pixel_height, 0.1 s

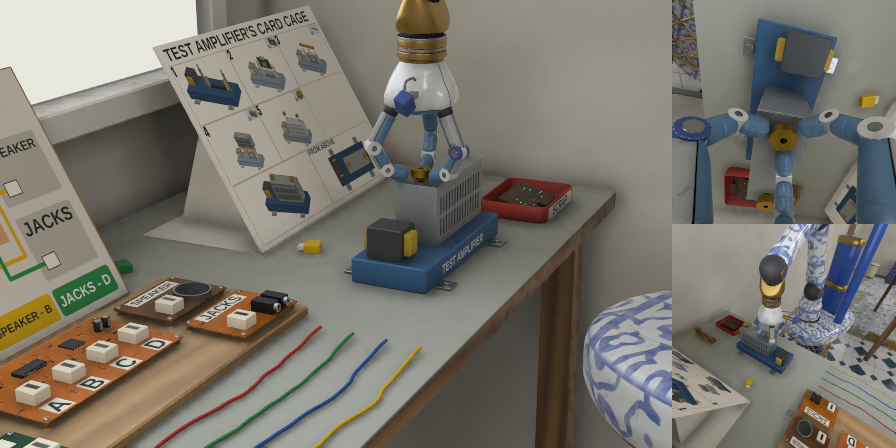R 97 391 1335, 0 100 1, -69 -1 73, 32, tips 0 -24 132, 20 12 132, -21 12 133. Camera 503, -1 32 95, 100 2 0

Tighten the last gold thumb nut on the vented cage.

R419178112499438499499t500500500i500500500m500500500
